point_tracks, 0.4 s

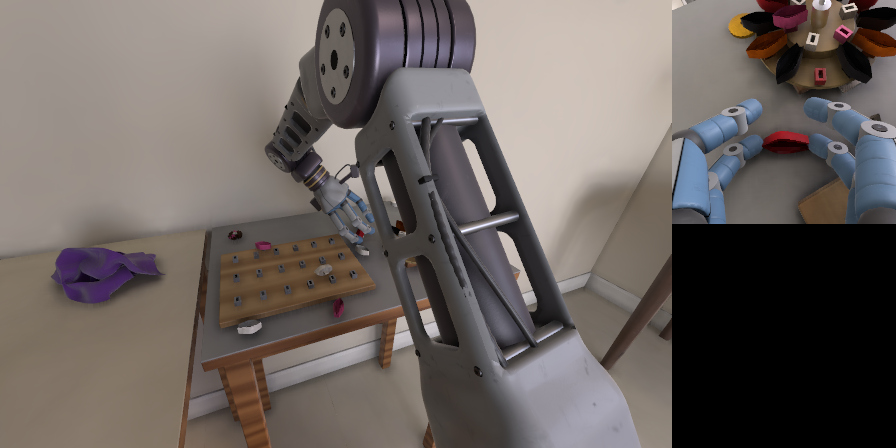R 68 9 659, 68 68 29, -13 50 -86, 34, tips 18 -26 146, 18 25 146, -18 29 146, -18 -28 146. Base. Head -19 28. Camera 344, 0 -88 -47
0: (329.1, 191.5, 0.624)
1: (363.5, 221.1, 0.682)
2: (362.4, 232.6, 0.636)
3: (0.018, -0.026, 0.146)
4: (0.018, 0.025, 0.146)
5: (-0.018, 0.029, 0.146)
6: (-0.018, -0.028, 0.146)
base: (0.000, 0.000, 0.000)
head: (-0.334, 0.489)

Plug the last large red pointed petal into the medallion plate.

0: (339.1, 184.3, 0.614)
1: (364.8, 220.1, 0.681)
2: (363.7, 231.3, 0.635)
4: (0.018, 0.024, 0.145)
5: (-0.018, 0.026, 0.145)
6: (-0.018, -0.024, 0.146)
